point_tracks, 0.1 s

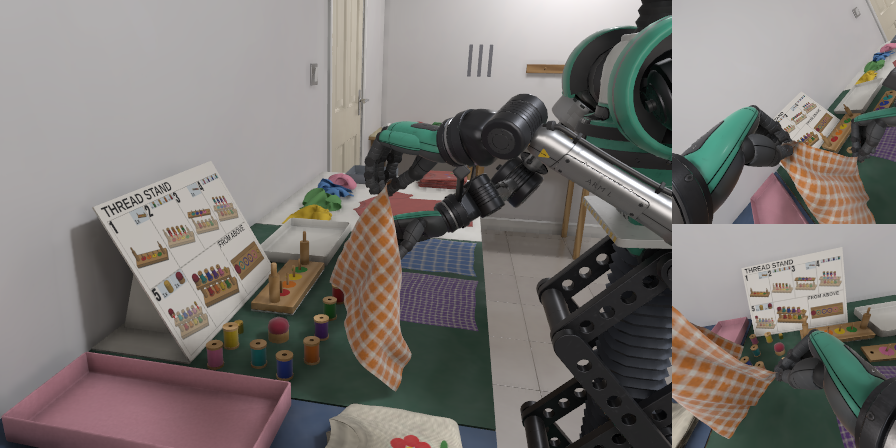R 86 73 927, -46 81 -36, -83 -25 49, 0, tips 13 41 126, 21 49 125, 4 47 126, -13 47 122, -28 49 109. L 76 -55 760, -38 67 64, 55 72 -42, 0, tips 16 -43 125, 21 -53 126, 3 -47 126, -13 -47 122, -27 -49 109. Base. Camera 496, 1 -95 -30
0: (412.0, 209.5, 0.970)
1: (389.2, 266.3, 0.922)
2: (379.1, 263.0, 0.932)
3: (0.013, 0.041, 0.126)
4: (0.021, 0.049, 0.125)
5: (0.004, 0.047, 0.126)
6: (-0.013, 0.047, 0.122)
7: (-0.028, 0.049, 0.109)
10: (429.3, 117.9, 0.683)
11: (392.3, 189.2, 0.756)
12: (384.0, 179.6, 0.764)
13: (0.016, -0.043, 0.125)
14: (0.021, -0.053, 0.126)
15: (0.003, -0.047, 0.126)
16: (-0.013, -0.047, 0.122)
17: (-0.027, -0.049, 0.109)
base: (0.000, 0.000, 0.000)

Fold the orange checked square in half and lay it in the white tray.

0: (410.0, 195.7, 0.982)
1: (388.2, 252.7, 0.939)
2: (378.1, 249.2, 0.948)
3: (0.017, 0.064, 0.117)
4: (0.020, 0.037, 0.120)
5: (0.005, 0.041, 0.123)
10: (426.4, 114.8, 0.688)
11: (389.5, 186.6, 0.760)
12: (381.0, 177.2, 0.768)
13: (0.017, -0.061, 0.117)
14: (0.020, -0.043, 0.122)
15: (0.005, -0.041, 0.122)
